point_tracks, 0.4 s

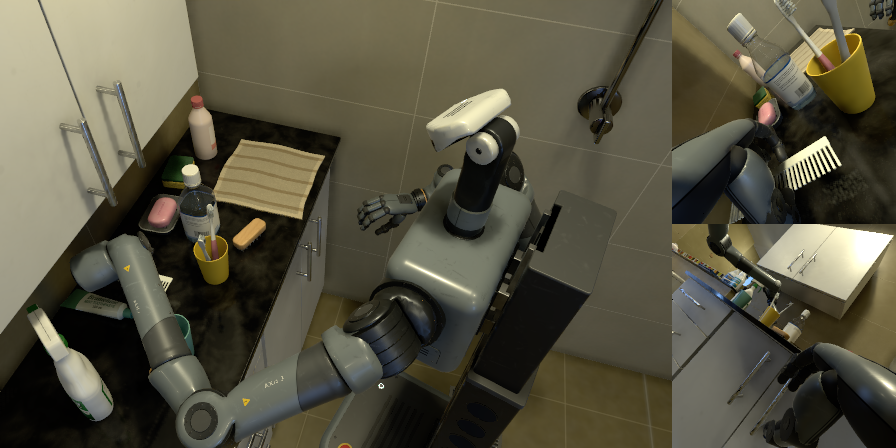R 100 9 1493, -68 60 42, -68 -31 -67, 49, tips 17 14 123, 27 79 125, 6 80 125, -16 80 121. L -433 117 1180, -15 61 78, -8 77 -63, 20, tips 17 -21 108, 26 -70 110, 6 -45 63, -14 -43 57. Base. Camera 1893, 5 -65 -76
0: (402.9, 199.7, 1.443)
1: (378.8, 230.1, 1.516)
2: (362.9, 222.4, 1.470)
3: (0.017, 0.014, 0.123)
4: (0.027, 0.079, 0.125)
5: (0.006, 0.080, 0.125)
6: (-0.016, 0.080, 0.121)
10: (129.3, 244.7, 1.087)
11: (134.5, 284.4, 1.167)
12: (140.1, 269.0, 1.192)
13: (0.017, -0.021, 0.108)
14: (0.026, -0.070, 0.110)
15: (0.006, -0.045, 0.063)
16: (-0.014, -0.043, 0.057)
base: (0.000, 0.000, 0.000)

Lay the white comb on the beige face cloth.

0: (403.1, 199.8, 1.442)
1: (379.0, 230.1, 1.516)
2: (363.1, 222.5, 1.470)
3: (0.017, 0.014, 0.124)
4: (0.027, 0.080, 0.125)
6: (-0.016, 0.081, 0.121)
10: (141.5, 244.1, 1.014)
11: (147.9, 285.3, 1.096)
12: (148.8, 275.1, 1.111)
13: (0.018, -0.029, 0.106)
14: (0.025, -0.060, 0.106)
16: (-0.013, -0.043, 0.057)
